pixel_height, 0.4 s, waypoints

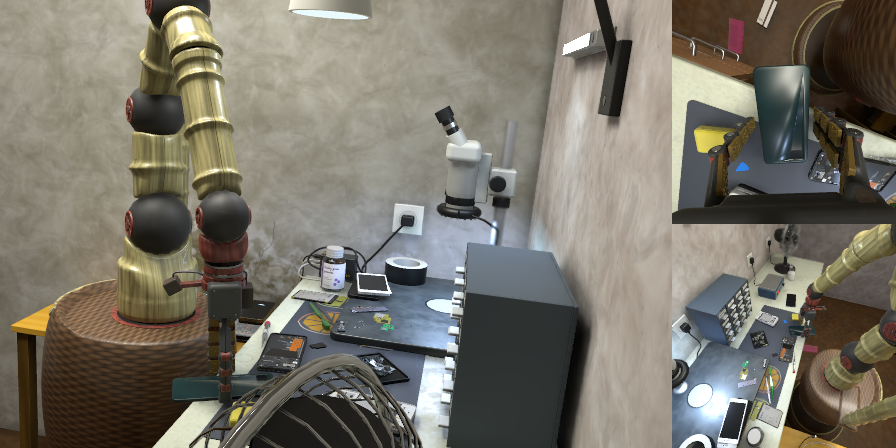R -149 502 1010, 4 100 1, -22 -1 98, 94. Camera 519, 2 22 98, 100 -8 0

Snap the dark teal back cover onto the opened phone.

R222380012
